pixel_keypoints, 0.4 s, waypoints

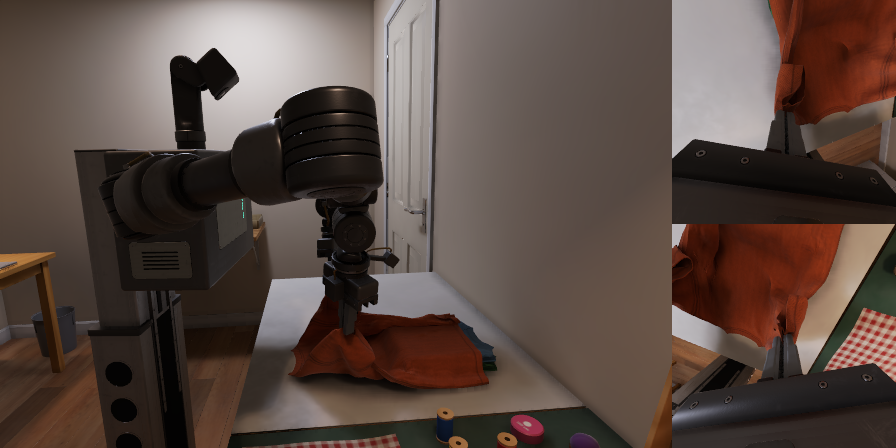R 21 198 722, -4 93 37, 58 32 -75, 3. L 0 158 975, 4 100 -3, -44 -1 -90, 2. Base. Camera 468, -2 -98 -18

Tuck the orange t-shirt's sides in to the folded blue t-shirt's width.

R510555566504629559509635566 L497520509498589509500587501 B500500500
